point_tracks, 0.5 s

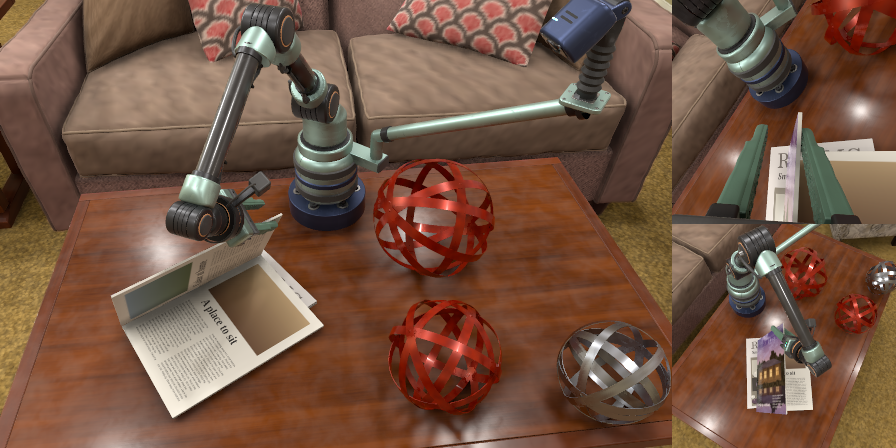R -123 -15 930, 29 -5 96, 52 84 -12, 33. Camera 1314, -1 -73 -69
0: (230.0, 216.9, 0.816)
1: (255.4, 201.5, 0.934)
2: (271.1, 227.4, 0.927)

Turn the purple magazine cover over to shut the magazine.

0: (273.7, 294.5, 0.816)
1: (284.3, 261.9, 0.932)
2: (298.1, 289.1, 0.935)
